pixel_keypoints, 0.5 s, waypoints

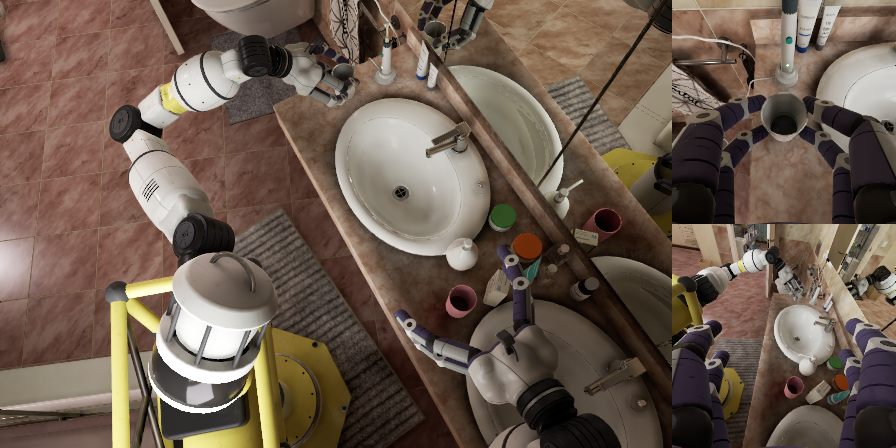R 240 138 1011, -36 -58 72, 84 -54 -1, 202, tips 29 -117 235, 29 116 235, -29 116 235, -29 -116 235. L 20 -458 1625, 70 -2 71, 39 85 -36, 56, tips 29 41 235, 29 -41 235, -29 -40 235, -29 40 235. Camera 2204, -7 -36 -93

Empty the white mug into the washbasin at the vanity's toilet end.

R656672500 L477262475510284478502264474t500488497i500518494m500518494r500482494
